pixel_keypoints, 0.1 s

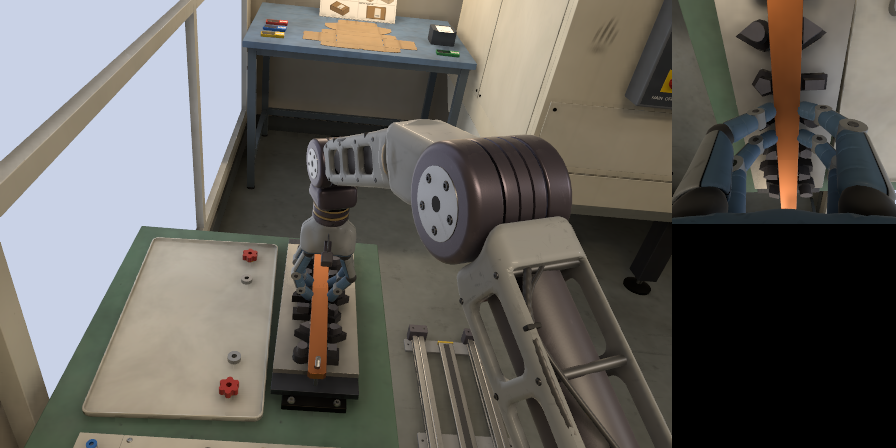R -24 113 959, -10 83 55, -100 -8 -5, 21, tips 18 -15 146, 18 22 146, -18 22 146, -18 -15 146. Base. Camera 1518, 10 -82 -56

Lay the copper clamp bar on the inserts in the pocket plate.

R492510500493593500478591500t500529484i500458477m500458477r500539476
